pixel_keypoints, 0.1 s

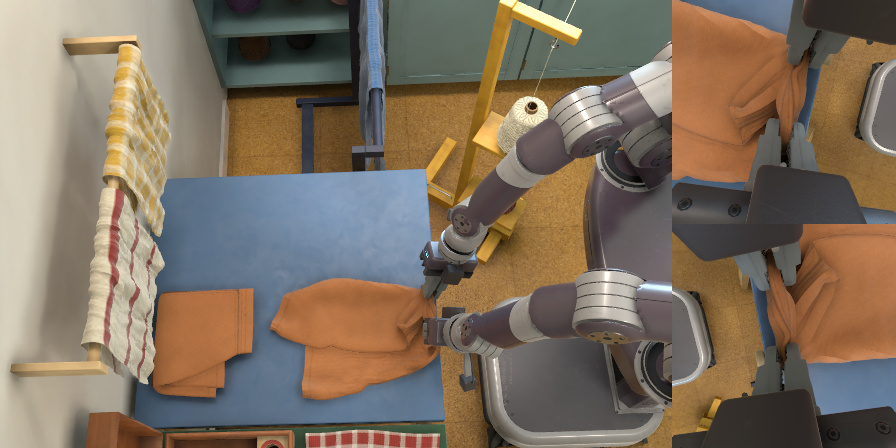R 191 131 1476, -24 65 72, -97 -8 -25, 8. L 188 207 1441, -26 10 96, 96 8 25, 11. Base. Camera 2246, -5 -40 -91

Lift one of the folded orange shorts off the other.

R615540499607597501582595497 L621661499607658501582657497 B500500500
